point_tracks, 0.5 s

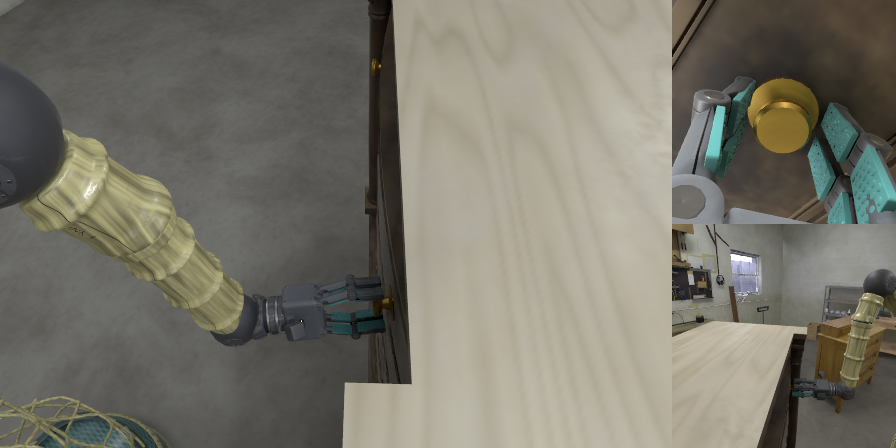R 61 134 752, 99 -10 -1, 10 87 49, 56. Camera 772, -6 -59 -81
0: (299.9, 311.3, 0.753)
1: (370.5, 285.7, 0.734)
2: (373.0, 321.2, 0.771)

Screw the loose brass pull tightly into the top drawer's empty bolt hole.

0: (264.9, 314.8, 0.753)
1: (333.8, 283.3, 0.727)
2: (339.5, 329.7, 0.776)
